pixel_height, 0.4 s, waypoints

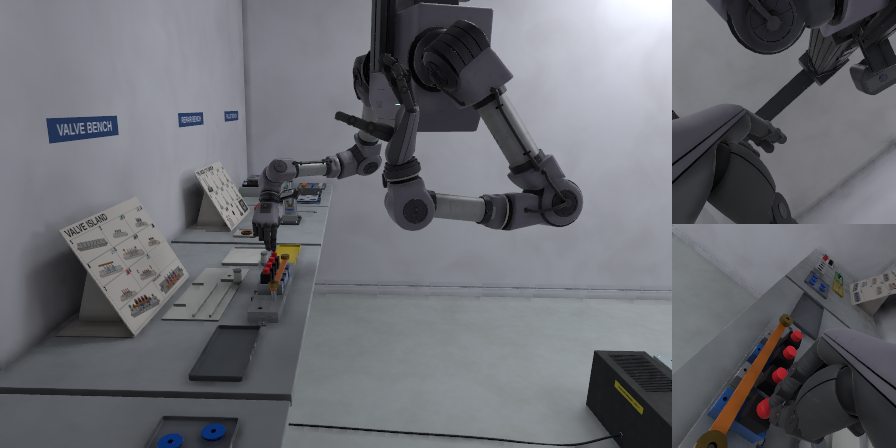R -192 424 1410, 0 100 0, -2 0 -100, 0, tips 14 40 124, 21 51 126, 5 49 125, -11 41 61, -27 39 55. L 47 -28 846, -78 -62 -4, -62 78 -4, 96, tips 15 12 123, 26 -105 124, 5 -106 125, -16 -106 122, -40 -102 103. Base. Camera 545, 0 24 97, 100 -1 0

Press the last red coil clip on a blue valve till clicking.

R271249112t500504499i500498499m500499500r500500499l500500500 L362089573500500500500t500500500i500500500m500500500 B500500500
